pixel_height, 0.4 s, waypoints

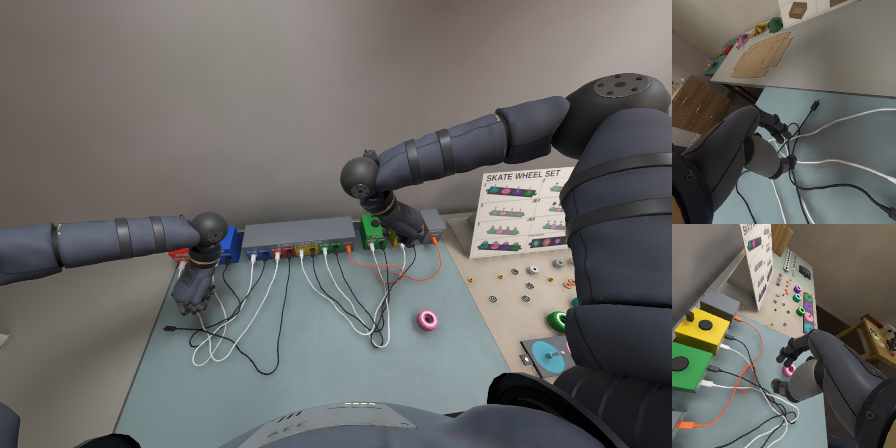R 151 447 334, 1 100 5, 99 0 -11, 25, tips 15 27 125, 24 67 125, 6 67 125, -10 41 66, -22 40 59. L -349 576 230, -2 100 1, 52 0 85, 25, tips 15 -26 124, 23 -66 125, 6 -67 125, -10 -40 66, -22 -40 59. Base. Head -7 50. Camera 679, 0 77 64, 100 0 0

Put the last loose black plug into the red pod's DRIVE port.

R396236232500500500501t500500500i500501500r500500500l500500500 L171318082501450502501t500501501m500500500r500500500l500500500 B500500500
